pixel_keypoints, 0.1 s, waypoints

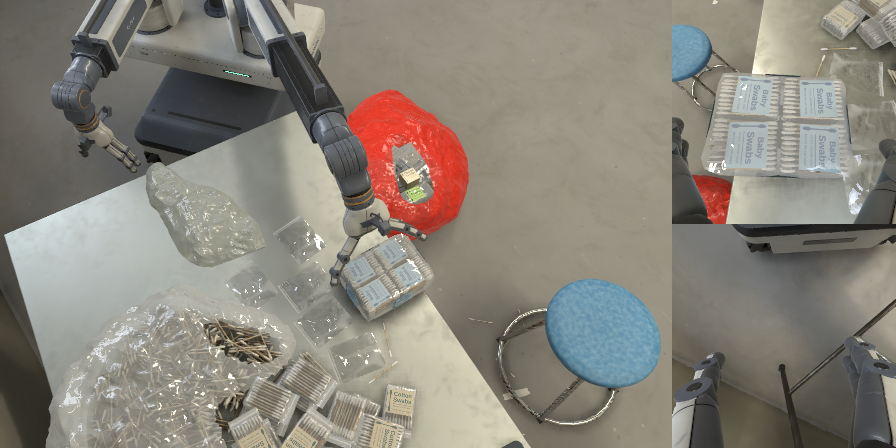R -610 -175 1481, 0 48 88, 96 24 -13, 126, tips 0 -75 146, 12 74 147, -12 74 147. L 89 79 1114, 29 82 50, -86 45 -24, 126, tips 0 102 126, 12 -102 129, -12 -102 129. Camera 1597, 0 -48 -88

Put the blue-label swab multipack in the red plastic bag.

R257360499 L530503515515599516574549516t500500500i500500500m500500500
